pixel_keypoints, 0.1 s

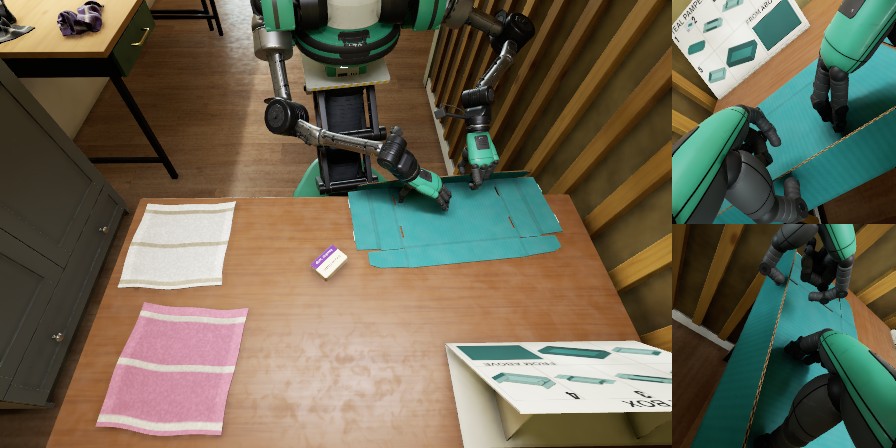R 240 -67 949, 3 56 83, 100 2 -5, 96, tips 14 -10 122, 21 106 124, 4 106 125, -13 107 122, -28 104 102. L 366 -117 947, 1 69 73, -10 -72 68, 25, tips 19 -19 106, 16 -75 108, 6 -44 74, -10 -40 66, -21 -39 60. Base. Camera 774, 0 -55 -84

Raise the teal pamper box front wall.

R589427517561468517602469515t504502501i500500500m500498501 L641380508627429504632441510t499498499m500500500r500500500l501500500 B500500500
